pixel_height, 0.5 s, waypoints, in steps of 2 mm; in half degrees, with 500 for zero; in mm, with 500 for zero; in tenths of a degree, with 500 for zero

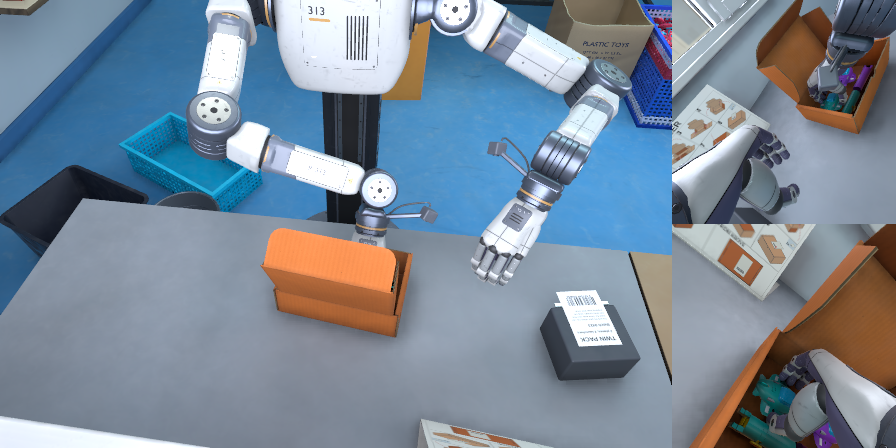R 55 819 559, 0 100 0, -27 0 -96, 48, tips 15 15 124, 21 78 126, 4 79 125, -13 79 122, -28 80 110. L 272 713 555, 0 100 0, 71 0 70, 37, tips 15 -21 124, 21 -73 125, 4 -73 125, -13 -73 122, -27 -76 109. Base. Camera 1608, -1 74 68, 100 1 0

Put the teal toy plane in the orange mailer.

R373263427500500500501t500500500i500500500m500501500r500500500l500500500 L489262448500500500499t500499500i500500500m500500500r500500500l500501500 B500500500
